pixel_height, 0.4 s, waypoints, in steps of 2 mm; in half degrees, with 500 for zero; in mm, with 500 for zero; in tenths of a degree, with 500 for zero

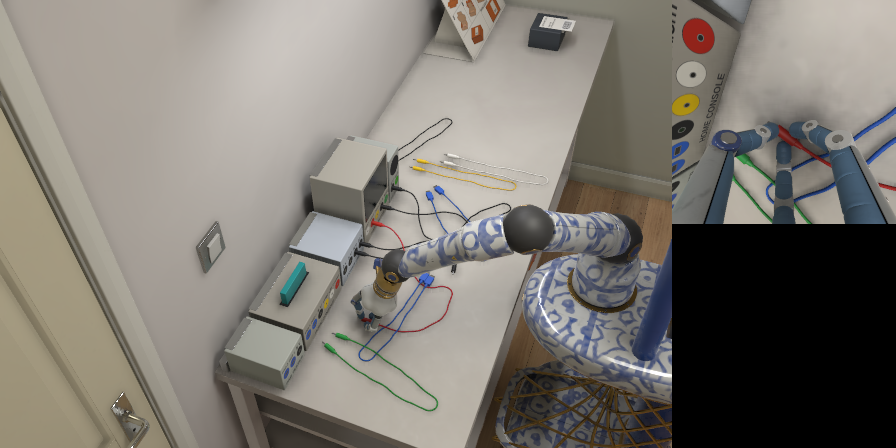R -34 1450 1099, -31 94 16, 83 35 -43, 15, tips 0 -15 147, 14 8 147, -14 8 147. Base. Camera 2287, -6 71 70, 100 8 0

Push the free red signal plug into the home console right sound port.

R365318417504504506491t500504499i494497498m505497498 B500500500
